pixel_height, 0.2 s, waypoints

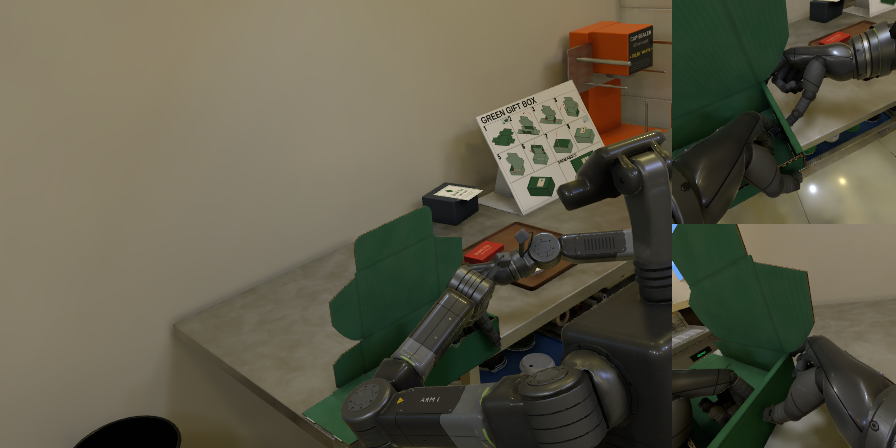R 133 854 1508, -60 57 -56, -76 -18 63, 58, tips 15 -3 124, 15 96 125, 6 44 75, -10 40 66, -22 39 60. L 171 885 1425, 39 91 14, 54 -10 -83, 38, tips 18 -11 123, 15 -85 126, 6 -44 70, -10 -41 62, -22 -40 57. Base. Camera 914, -6 38 92, 99 14 0

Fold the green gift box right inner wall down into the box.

R467301059499502501485t512510501i501499500m500500500r500500500l500500500 L498331025500503499498t501499500i504503500m500500500r500500499l500500500 B500500500
